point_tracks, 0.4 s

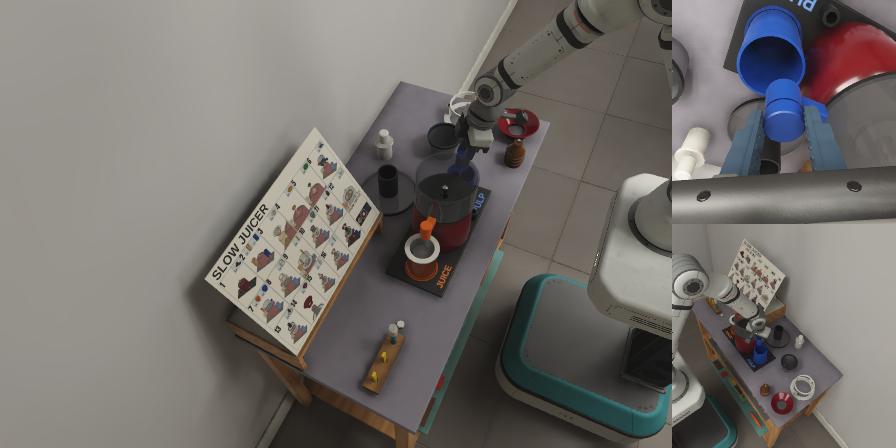R 316 -171 1220, -9 53 84, 2 85 -53, 31. Camera 1177, -12 -53 -84
0: (478.9, 119.9, 1.119)
1: (461.1, 146.3, 1.234)
2: (464.3, 162.1, 1.207)

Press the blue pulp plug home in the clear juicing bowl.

0: (480.0, 117.7, 1.116)
1: (461.5, 142.7, 1.234)
2: (465.8, 163.0, 1.199)
